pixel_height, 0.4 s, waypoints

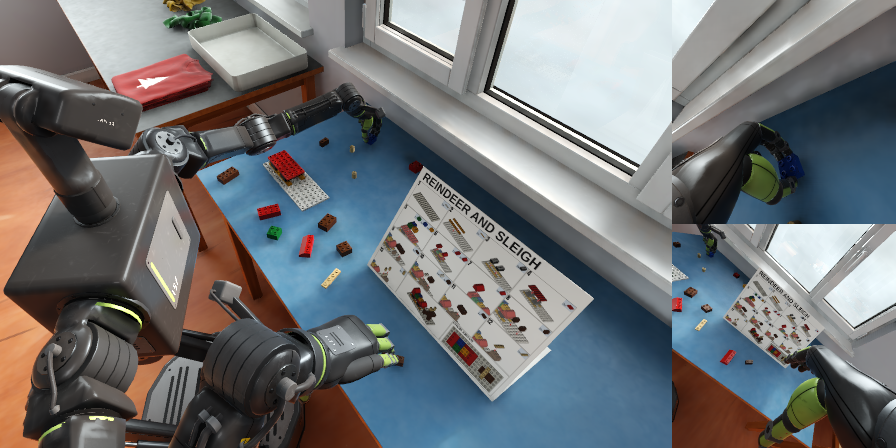R -7 539 214, 0 100 0, 78 0 62, 96, tips 15 -12 123, 21 106 124, 4 106 125, -13 107 122, -28 104 102. L 96 838 1123, 1 100 0, -60 1 -80, 26, tips 15 -25 124, 24 -66 126, 6 -67 125, -10 -40 63, -21 -39 57. Base. Camera 875, -2 75 66, 100 2 0

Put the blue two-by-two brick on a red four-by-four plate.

R339366336500500500500 L369130056500499500485t503473490i497516495m499512495r500500495l500499496 B500500500
